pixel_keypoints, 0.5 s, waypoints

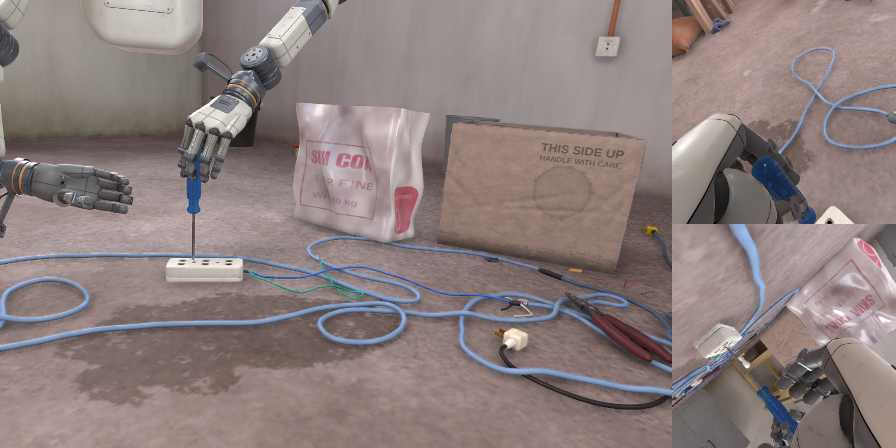R -394 -35 808, 83 17 -53, 52 9 85, 50, tips 15 14 124, 21 79 125, 4 79 125, -12 80 122, -27 82 109. L -239 -90 788, -36 91 23, 22 -16 96, 10, tips 17 -34 123, 21 -58 126, 4 -61 124, -13 -52 122, -28 -55 109. Camera 329, 7 -96 -26

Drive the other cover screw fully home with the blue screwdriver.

R233453500251465502287472497t500500500i500500500m500500500r500500500 L367317464364422489352420514t501471487i499515494m501516492r500500500l500499500
